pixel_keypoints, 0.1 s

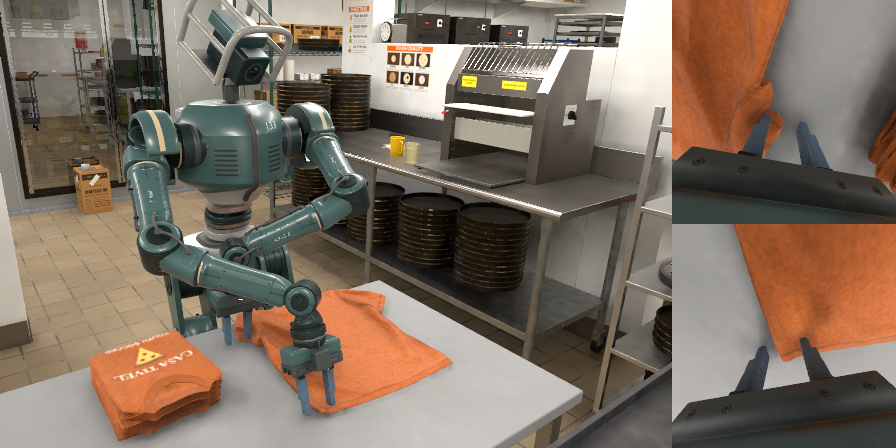R -34 345 1035, 13 99 9, 83 -16 54, 44. L -232 264 1265, -3 95 32, -83 16 -54, 37. Base. Camera 675, 2 -95 -32

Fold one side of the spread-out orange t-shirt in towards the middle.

R473677501468774503494759500 L400598500392670502412662499 B500500500
